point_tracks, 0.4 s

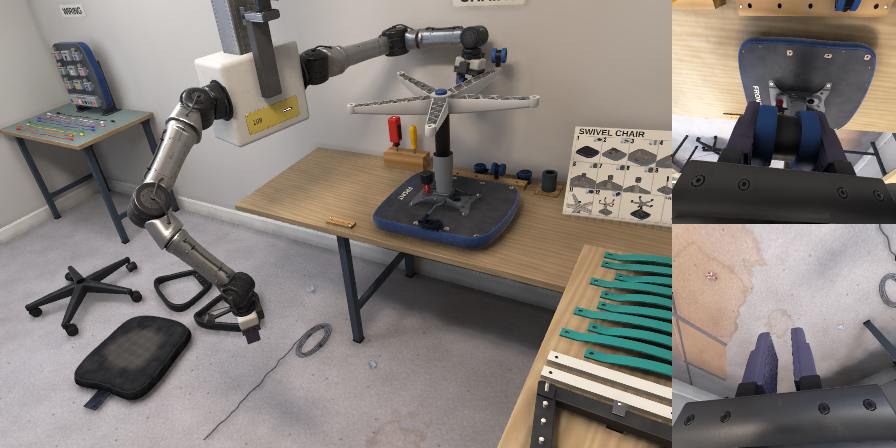R -244 324 1481, 13 84 52, -37 -45 81, 18. L 472 -494 1838, -3 88 48, 71 36 -61, 46. Base. Camera 1640, -14 -84 -52
0: (241.8, 303.1, 1.418)
1: (252.8, 338.4, 1.466)
2: (249.7, 330.3, 1.496)
10: (471.0, 51.8, 1.780)
11: (473.5, 88.1, 1.818)
12: (457.8, 84.5, 1.858)
base: (0.000, 0.000, 0.000)

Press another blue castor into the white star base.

0: (241.8, 303.1, 1.418)
1: (252.7, 338.4, 1.466)
2: (249.7, 330.3, 1.496)
10: (467.9, 25.3, 1.694)
11: (470.1, 63.6, 1.735)
12: (456.8, 60.9, 1.771)
